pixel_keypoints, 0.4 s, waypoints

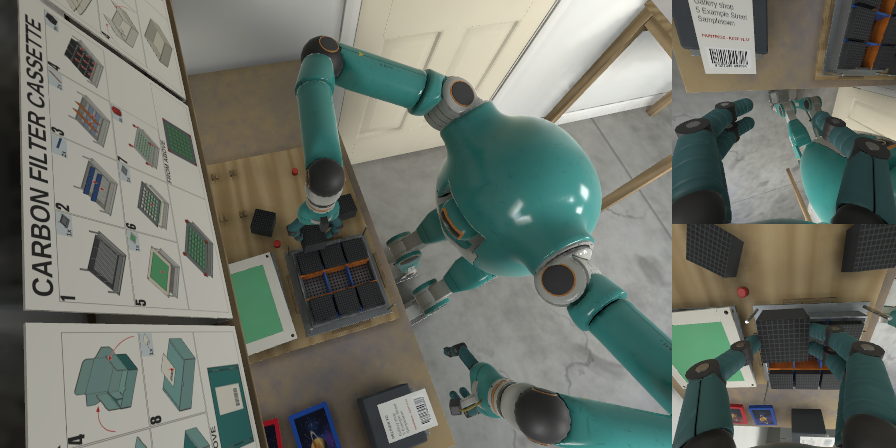R -53 21 944, -15 45 88, 94 -21 27, 49, tips 0 -33 145, 12 33 146, -12 33 147. L 237 297 798, -24 10 97, -24 -97 4, 67, tips 0 43 145, 12 -42 147, -12 -42 147. Base. Camera 1004, 11 -41 -91

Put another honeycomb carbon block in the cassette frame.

R488529476469567478492558475t500513497i500490498m500489498 L654748501612691501622751501t500500500i500500500m500500500
